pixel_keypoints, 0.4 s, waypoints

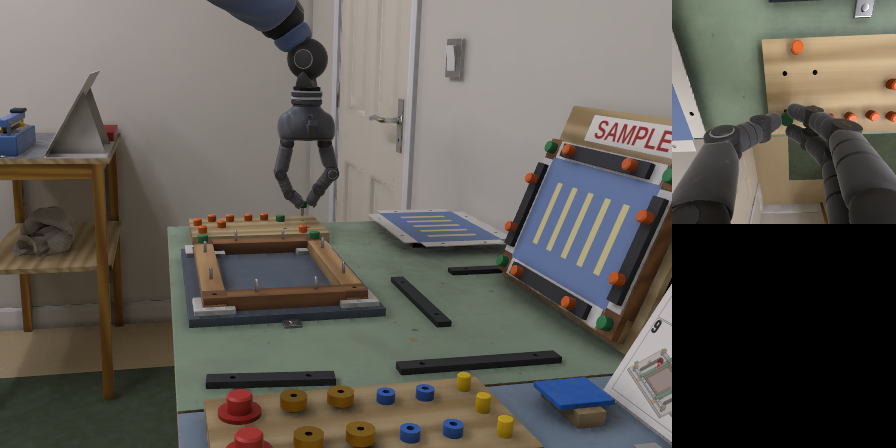R -61 -55 1404, -3 97 23, -99 0 -14, 5, tips 0 -15 177, 15 13 178, -15 13 178. Base. Camera 339, 3 -97 -23

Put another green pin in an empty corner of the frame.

R461344449465440450455440450t500503499i500497499m500498499 B500500500
